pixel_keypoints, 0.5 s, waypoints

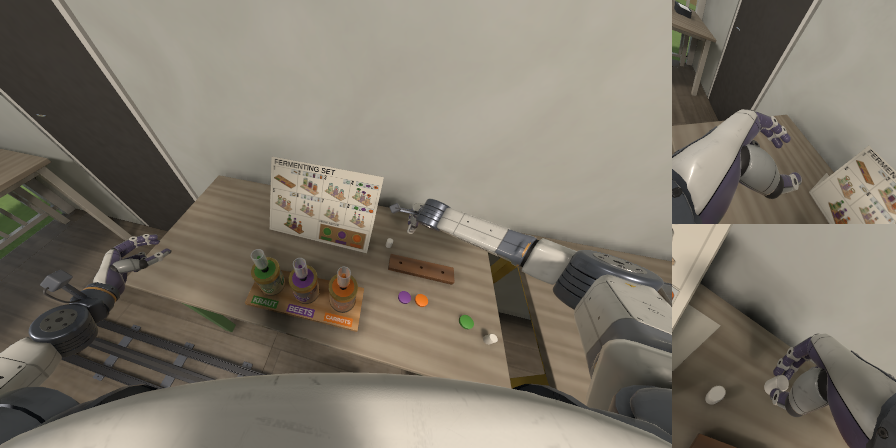R 281 5 827, 1 58 81, 28 -78 56, 17, tips 15 28 124, 24 59 126, 6 62 125, -10 41 59, -21 40 54. L -461 58 580, 57 -38 73, 80 48 -37, 45, tips 15 -17 125, 23 -77 125, 6 -76 125, -10 -40 66, -22 -39 60. Base. Head 0 52. Camera 768, 0 -62 -79

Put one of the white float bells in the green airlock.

R535472366531510386529503379t500507498i499496499m500497499r500500500l500500500 L261569500t500500500i500500500m500500500r500500501l500500500 B500500500
